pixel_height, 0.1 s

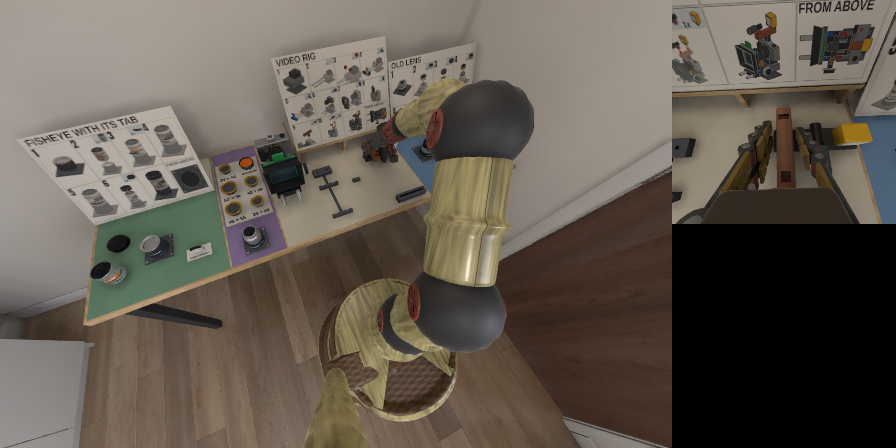R 143 656 721, -22 82 53, 93 0 38, 38. Base. Camera 713, 0 87 49, 100 0 0

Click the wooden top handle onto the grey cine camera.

R370147058500500500462
